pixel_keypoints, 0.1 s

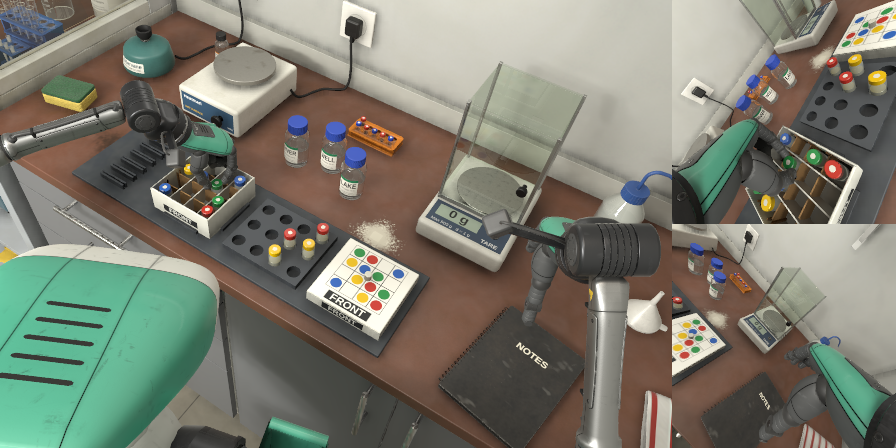R 257 72 741, -7 65 76, 30 -71 64, 96, tips 15 -12 123, 21 106 124, 4 106 125, -13 107 122, -28 104 102. L -221 -81 1053, -11 62 78, -88 31 -37, 9, tips 15 -30 124, 16 -62 126, 7 -45 63, -10 -42 56, -22 -42 51. Base. Camera 1724, 8 -65 -76

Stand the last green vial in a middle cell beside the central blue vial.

R730491500 L377363501371439500389430502t500500500i500498500r499500500l500500500 B500500500
